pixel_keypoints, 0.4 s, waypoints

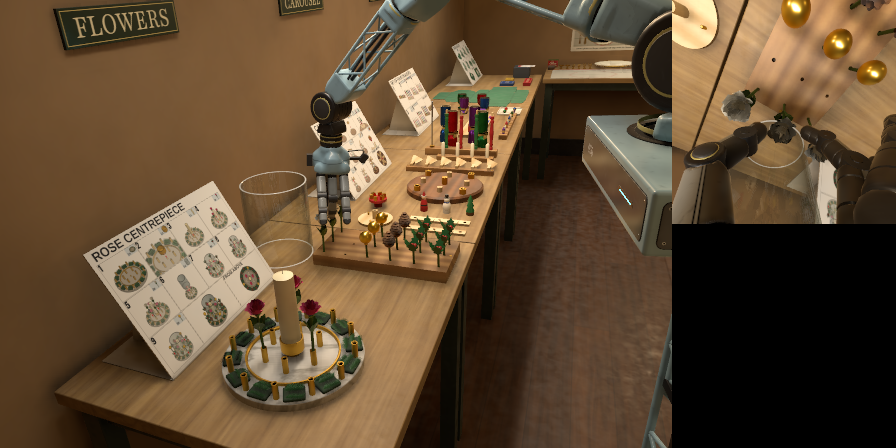R -16 -49 1456, -1 91 41, 11 40 -91, 45, tips 0 -35 176, 30 125 157, 0 33 178, -30 124 157. Camera 692, -7 -91 -41

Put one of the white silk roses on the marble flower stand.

R494411500492467496494478504t500507500i500501500m500493500r500499501
